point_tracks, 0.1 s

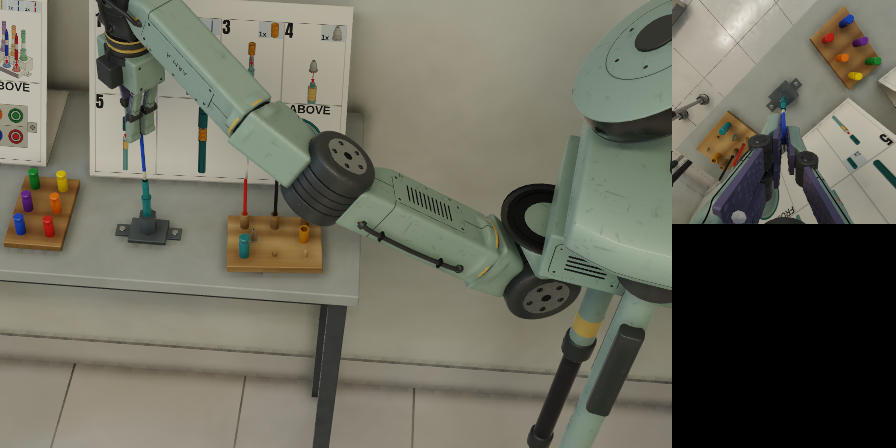R -287 -144 1613, -7 68 73, -70 -56 45, 4. Camera 1341, 7 -68 -73
0: (130.2, 57.9, 1.525)
1: (140.7, 127.7, 1.608)
2: (130.3, 119.0, 1.619)

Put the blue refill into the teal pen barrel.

0: (130.5, 62.0, 1.530)
1: (140.1, 130.5, 1.614)
2: (131.5, 123.3, 1.623)
